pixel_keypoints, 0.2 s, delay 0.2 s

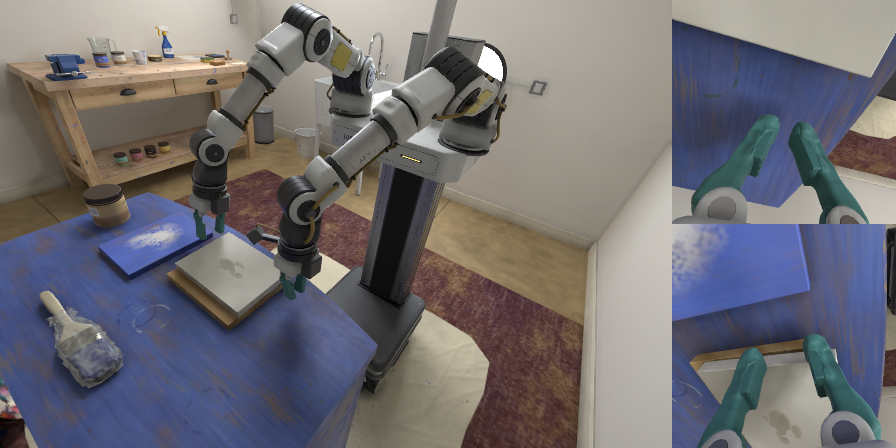R -291 13 718, -17 87 46, 57 -29 77, 30. L -79 124 593, -12 84 54, 59 -37 72, 9. Camera 1357, 9 -81 -57

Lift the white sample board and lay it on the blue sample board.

R400421555378494509395493515 L495492399500562445472596374
